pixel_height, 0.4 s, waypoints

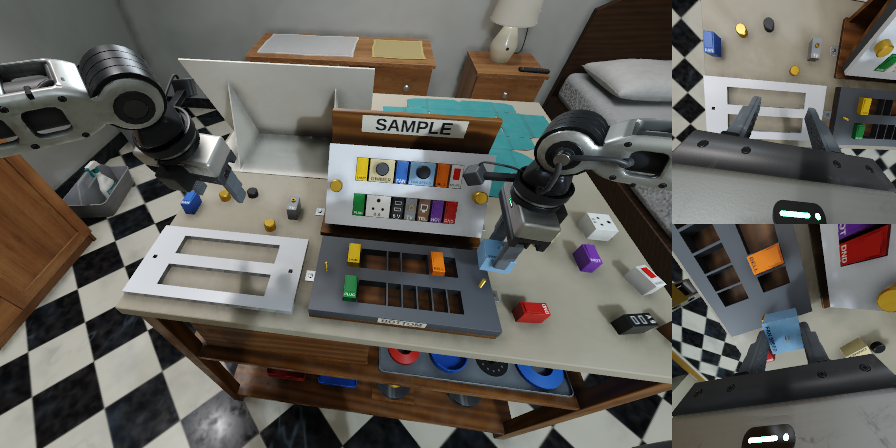R 277 407 304, 0 100 0, 23 0 97, 43. L -191 329 366, 9 94 33, 97 0 -26, 62. Base. Head -8 48. Camera 507, 0 75 66, 100 0 0

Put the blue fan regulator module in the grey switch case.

R435242097500490500490 L218189179 B500500500
